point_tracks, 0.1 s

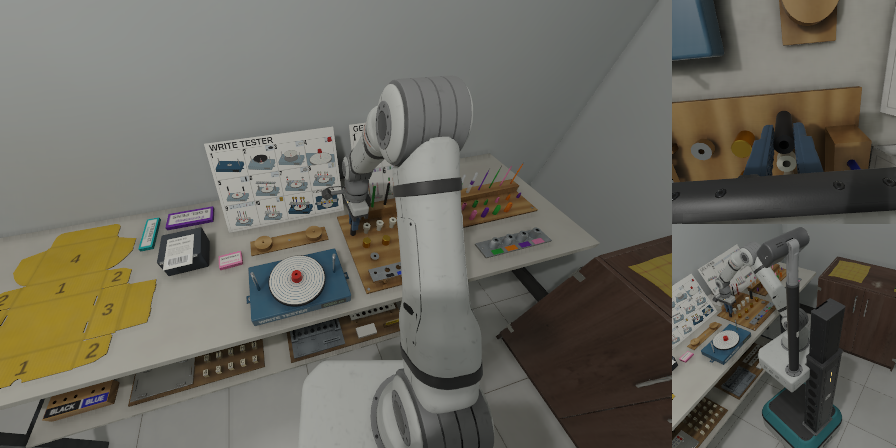R 58 -1 856, 0 67 74, -27 -71 65, 19. Base. Camera 1544, 0 -68 -74
0: (354.5, 195.5, 0.767)
1: (354.5, 227.1, 0.843)
2: (350.8, 218.7, 0.869)
base: (0.000, 0.000, 0.000)

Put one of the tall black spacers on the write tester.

0: (352.5, 189.3, 0.739)
1: (352.3, 221.7, 0.818)
2: (349.2, 214.7, 0.839)
